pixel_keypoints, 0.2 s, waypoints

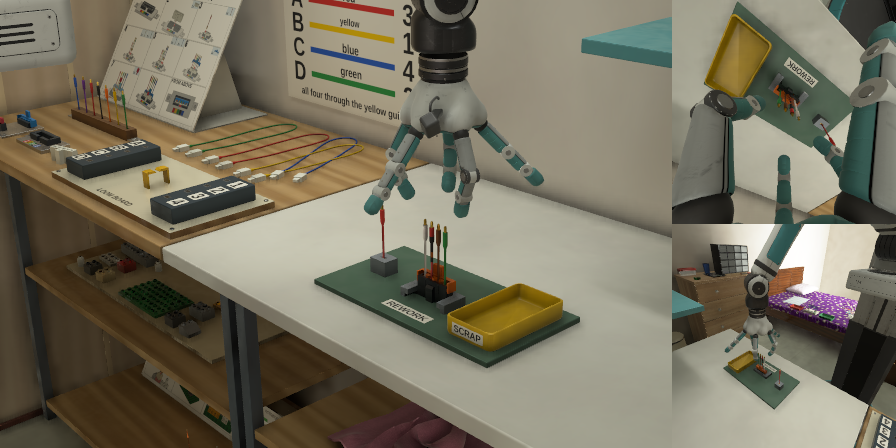R 134 -38 1287, 3 93 37, -37 -33 87, 80, tips 0 -48 147, 113 -37 129, 28 39 147, -28 39 147, -113 -37 129. Camera 591, -4 -93 -37

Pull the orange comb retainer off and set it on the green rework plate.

R605343505623498507588462504t500500500i500500500m500500500r500500500l500500500
